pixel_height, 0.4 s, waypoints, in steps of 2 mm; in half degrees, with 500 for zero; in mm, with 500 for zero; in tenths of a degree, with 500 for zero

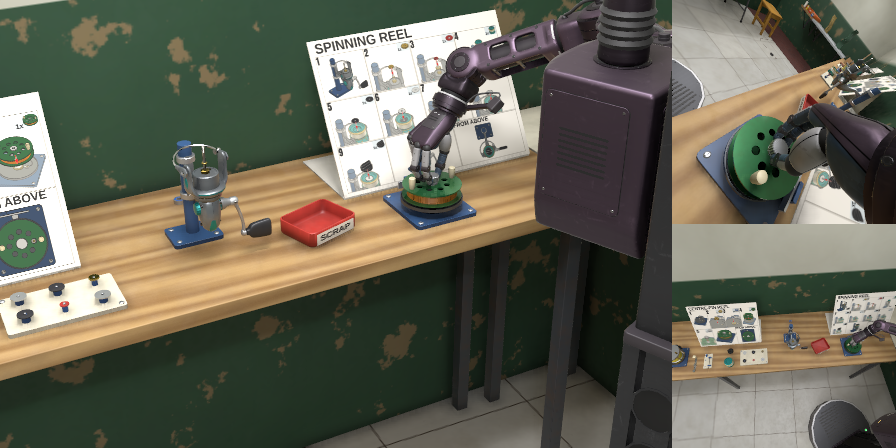R 155 791 1641, 0 100 0, -76 0 -65, 15, tips 12 26 104, 22 53 105, 5 53 105, -9 36 47, -18 35 43. Base. Camera 1620, -1 48 88, 100 2 0

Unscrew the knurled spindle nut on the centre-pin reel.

R431175414499428500485t505533484i495482492m499486493r500499500l500500500 B500500500
